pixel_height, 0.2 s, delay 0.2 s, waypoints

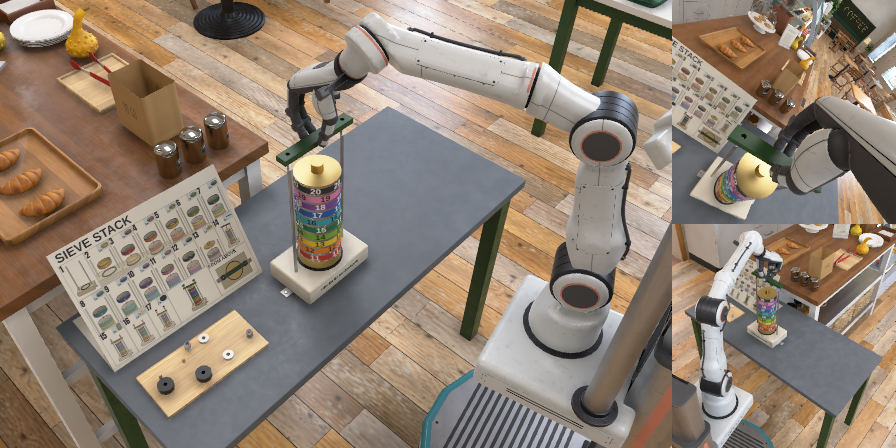R -48 878 1115, 0 100 0, -72 0 70, 23, tips 21 44 177, 33 88 177, 9 88 177, -14 61 79, -31 59 72. Base. Camera 1303, 0 72 70, 100 0 0

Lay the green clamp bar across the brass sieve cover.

R314135418499499500486t500515496i499495499m500493497r500500500l501500501 B500500500
